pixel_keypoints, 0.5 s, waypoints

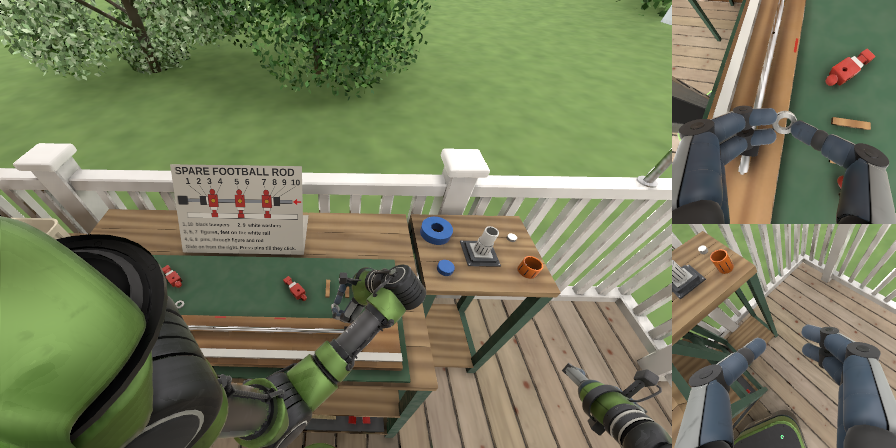R 514 318 595, 51 13 85, 69 52 -50, 39, tips 0 -29 146, 12 28 147, -12 28 147. L -1 227 811, -64 61 47, -7 -65 76, 13, tips 0 16 129, 12 -15 130, -12 -15 130. Base. Head 29 47. Camera 837, 0 -68 -73

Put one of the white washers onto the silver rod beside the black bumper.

R773774500739719502776758497t500500499i500500500m500500500 L581638502536646470537656481t500497498i500503499m500502500 B500501500 E498501
